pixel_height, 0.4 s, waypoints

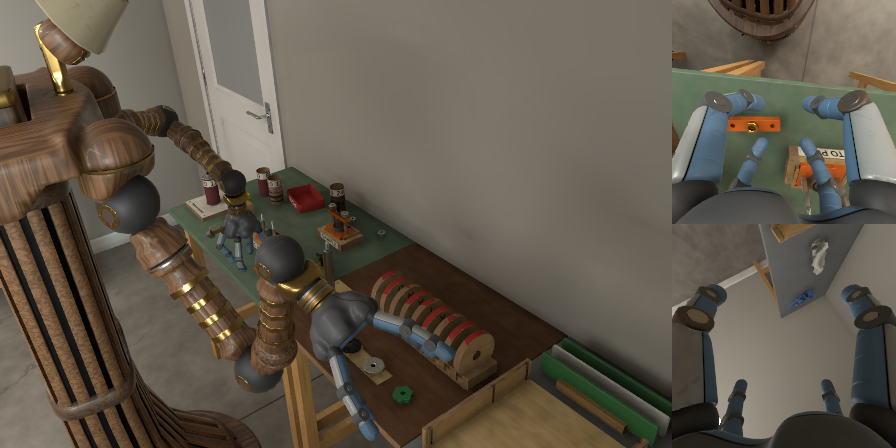R 54 700 670, 66 57 -49, 55 -81 -21, 195, tips 0 -110 179, 109 0 179, 0 109 179, -109 0 179. L -376 1072 1627, 0 100 0, -100 0 8, 79, tips 0 49 179, 49 0 179, 0 -50 179, -50 0 179. Base. Camera 1131, -4 51 86, 100 7 0

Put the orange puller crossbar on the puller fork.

R402385430i500500500m500500500r500500500 L258262051500502500480t500490497i486500496m500514496r515500496 B500500500
